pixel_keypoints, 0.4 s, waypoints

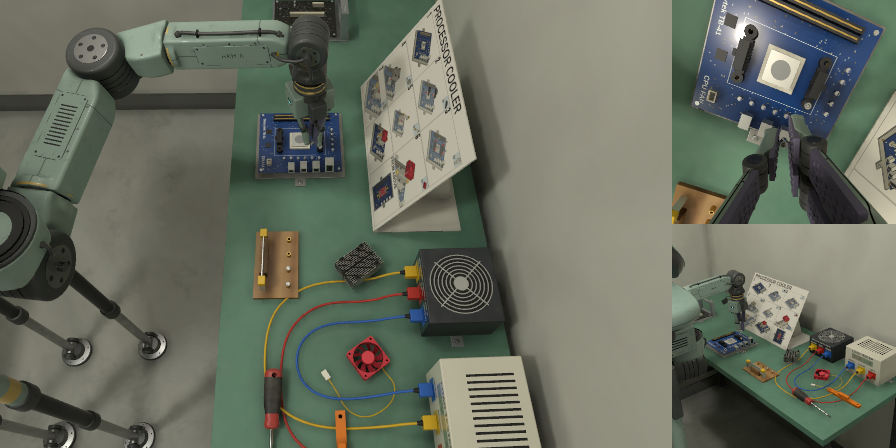R -54 -190 1066, -3 49 87, 91 -34 23, 8. Camera 1745, 3 -48 -87

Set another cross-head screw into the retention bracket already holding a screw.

R481283568477344562485338562
